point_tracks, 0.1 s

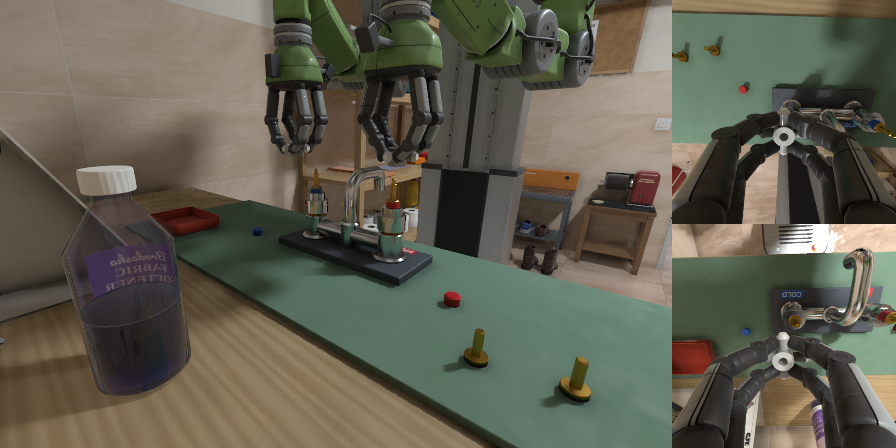R -68 -137 560, 0 95 30, 76 20 -62, 7, tips 18 -12 146, 18 11 146, -18 11 146, -18 -12 146. L 83 -99 436, 0 95 30, -76 -19 63, 7, tips 18 11 146, 18 -12 146, -18 -11 146, -18 12 146. Base. Camera 228, 0 -95 -30
0: (292.9, 67.5, 0.524)
1: (290.3, 143.3, 0.568)
2: (300.9, 144.1, 0.552)
3: (0.018, -0.012, 0.146)
4: (0.018, 0.011, 0.146)
5: (-0.018, 0.011, 0.146)
6: (-0.018, -0.012, 0.146)
10: (401.8, 50.4, 0.401)
11: (387.8, 149.0, 0.445)
12: (405.2, 150.1, 0.428)
13: (0.018, 0.011, 0.146)
14: (0.018, -0.012, 0.146)
15: (-0.018, -0.011, 0.146)
16: (-0.018, 0.012, 0.146)
base: (0.000, 0.000, 0.000)

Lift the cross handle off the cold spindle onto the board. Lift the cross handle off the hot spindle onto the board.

0: (262.7, 77.9, 0.516)
1: (263.6, 154.1, 0.558)
2: (271.0, 154.9, 0.546)
3: (0.018, 0.004, 0.138)
4: (0.018, -0.013, 0.134)
5: (-0.018, -0.013, 0.134)
6: (-0.018, 0.012, 0.134)
10: (402.8, 59.5, 0.360)
11: (389.6, 167.2, 0.402)
12: (403.9, 168.7, 0.390)
13: (0.018, -0.005, 0.139)
14: (0.018, 0.012, 0.134)
15: (-0.018, 0.013, 0.134)
16: (-0.018, -0.011, 0.135)
